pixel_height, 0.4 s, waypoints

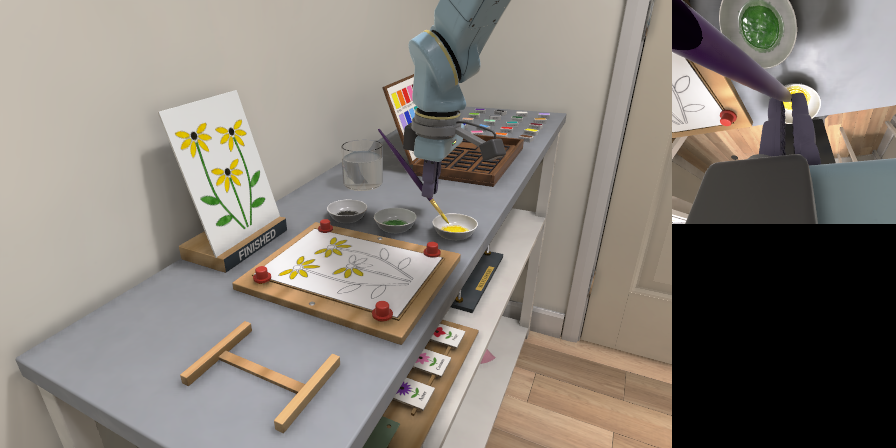R 130 282 692, -6 100 5, 51 -1 86, 7. Camera 355, -2 44 90, 100 5 0

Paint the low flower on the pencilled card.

R393187096500500500493
